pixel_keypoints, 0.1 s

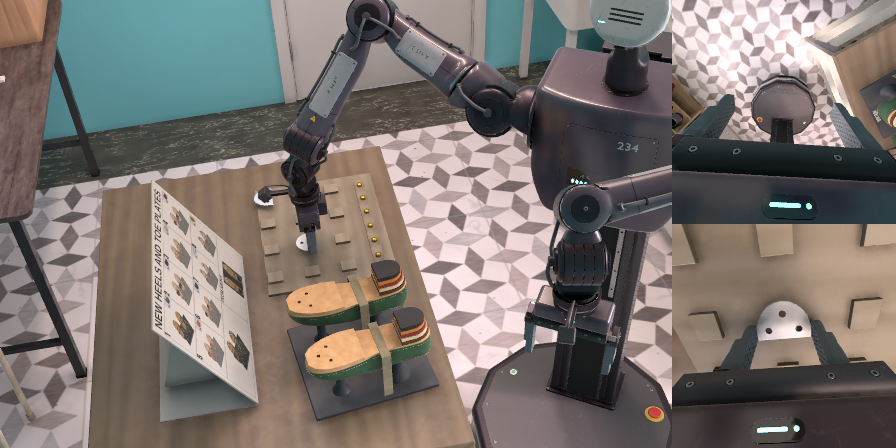R -58 33 2041, 8 74 67, -15 -66 74, 61. L 367 206 1415, 8 74 67, -90 -23 37, 110. Base. Camera 2241, -8 -74 -67

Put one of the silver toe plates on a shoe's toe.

R468457498475532500472502496 L736616500689675500770710500 B500500500
